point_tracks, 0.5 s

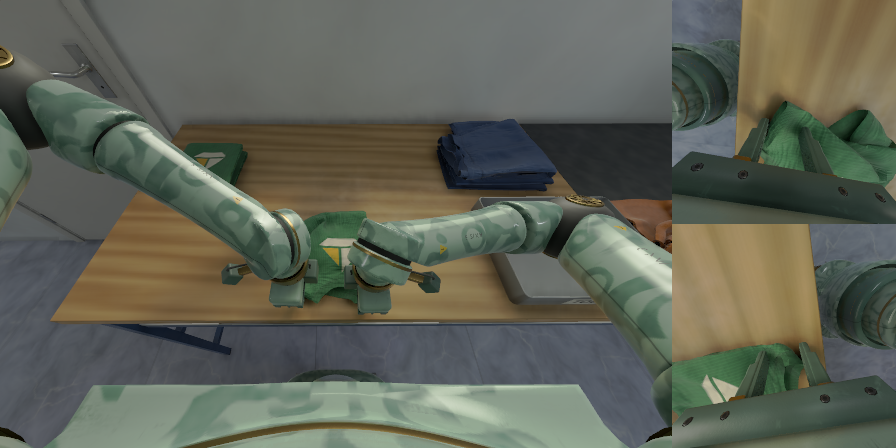R 58 137 462, -1 50 87, 0 87 -50, 43. L -75 127 466, 1 50 87, 3 -87 50, 43. Base. Head 0 55. Camera 472, 0 -57 -82
0: (372.3, 271.7, 0.358)
1: (362.5, 275.1, 0.477)
2: (364.6, 306.3, 0.446)
10: (287.3, 265.2, 0.362)
11: (300.3, 270.0, 0.482)
12: (297.0, 300.7, 0.450)
base: (0.000, 0.000, 0.000)
head: (0.000, 0.961)

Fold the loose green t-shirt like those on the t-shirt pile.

0: (371.0, 268.7, 0.363)
1: (362.3, 276.2, 0.479)
2: (363.8, 299.2, 0.456)
10: (288.1, 263.9, 0.368)
11: (300.0, 272.4, 0.484)
12: (297.7, 294.9, 0.461)
